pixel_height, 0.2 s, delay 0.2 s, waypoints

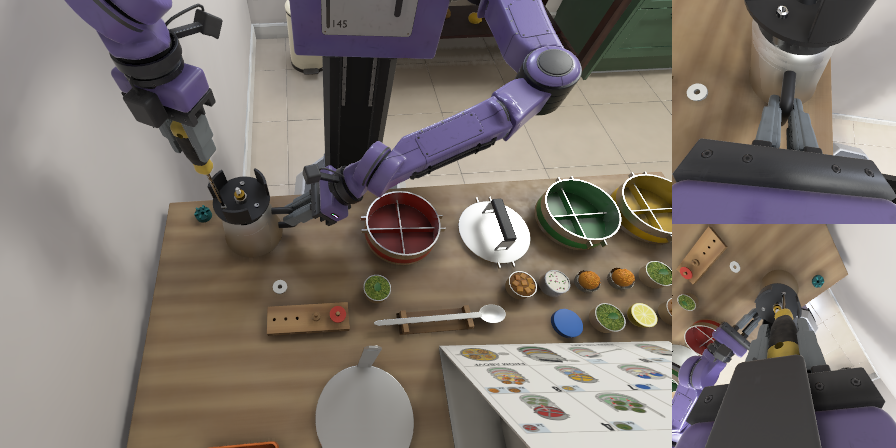R -198 384 348, 0 100 0, -92 0 39, 33. L -82 613 373, -77 64 -4, -6 0 100, 14. Base. Camera 674, 1 87 50, 100 -1 0

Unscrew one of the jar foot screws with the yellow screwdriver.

R193147284500477500467 L292213062500500500486 B500500500
